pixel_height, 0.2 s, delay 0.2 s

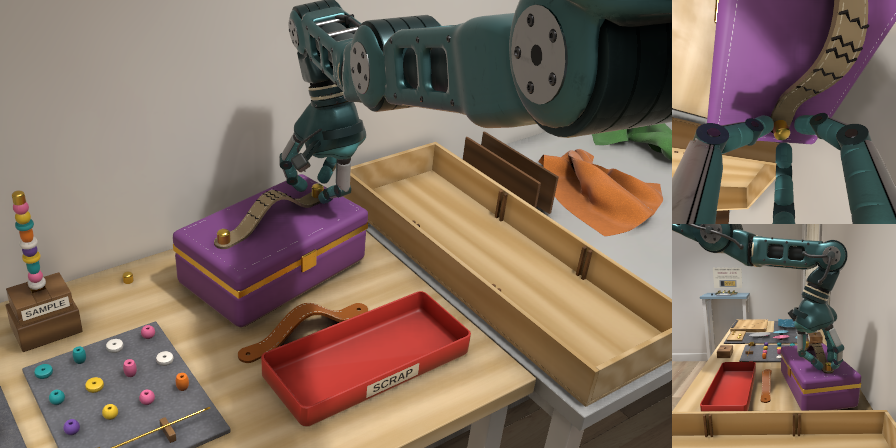R -7 634 1050, -15 95 27, -55 -30 78, 27, tips 0 -22 152, 19 11 152, -19 11 152. Base. Camera 754, 2 56 83, 100 -3 0

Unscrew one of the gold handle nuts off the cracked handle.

R317181123496605508501t500500500i499500499m500500500 B500500500
